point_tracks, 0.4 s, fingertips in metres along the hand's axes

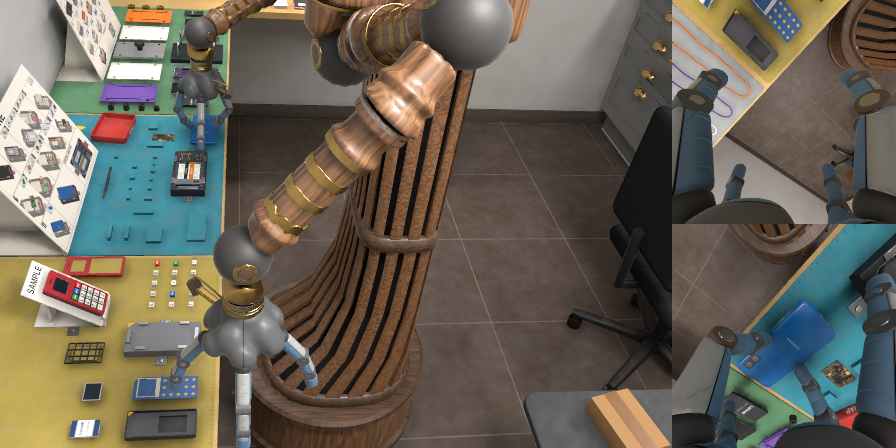R -389 -296 1981, -9 76 65, -99 -1 -13, 56, tips 0 -38 179, 135 0 166, 0 37 179, -134 0 167. L -151 256 1103, -8 76 64, -9 -65 75, 195, tips 0 110 179, 110 0 179, 0 -110 179, -110 0 179. Base. Camera 1937, 9 -76 -64
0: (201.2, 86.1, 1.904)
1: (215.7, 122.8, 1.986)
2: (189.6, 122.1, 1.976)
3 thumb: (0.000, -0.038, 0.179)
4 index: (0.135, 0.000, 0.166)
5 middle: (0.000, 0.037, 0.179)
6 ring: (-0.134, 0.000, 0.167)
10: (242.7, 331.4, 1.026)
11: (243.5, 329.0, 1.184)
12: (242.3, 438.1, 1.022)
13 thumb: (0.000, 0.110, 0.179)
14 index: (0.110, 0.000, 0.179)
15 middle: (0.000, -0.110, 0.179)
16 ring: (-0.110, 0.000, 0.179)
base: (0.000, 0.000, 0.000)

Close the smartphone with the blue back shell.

0: (200.7, 80.2, 1.892)
1: (212.7, 117.3, 1.973)
2: (191.7, 116.6, 1.965)
3 thumb: (0.000, -0.025, 0.174)
4 index: (0.125, 0.000, 0.173)
5 middle: (0.000, 0.017, 0.171)
6 ring: (-0.121, 0.000, 0.175)
10: (242.8, 331.4, 1.026)
11: (243.5, 329.0, 1.184)
12: (242.4, 438.1, 1.022)
